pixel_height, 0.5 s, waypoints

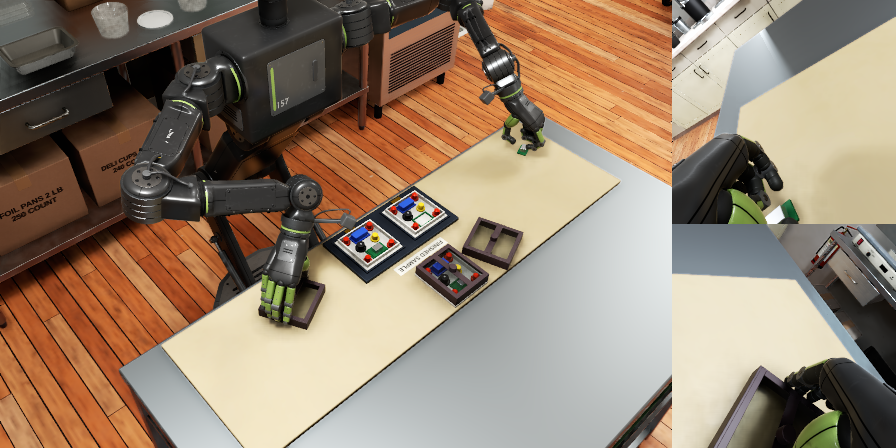R -87 1083 847, 0 100 1, -34 0 -94, 96, tips 15 -13 123, 21 106 124, 3 106 126, -13 106 122, -28 100 105. L 472 1083 1329, 0 100 0, -84 0 54, 15, tips 18 -26 107, 17 -68 108, 6 -43 74, -9 -40 66, -21 -39 59. Base. Camera 1122, 0 72 70, 100 0 0

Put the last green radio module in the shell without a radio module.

R293295038500500500493t500508503i500497501m500497500r500499500l500500500 L524145026500490499501t500500500i500500500m500500499r500500500l500500500 B500500500
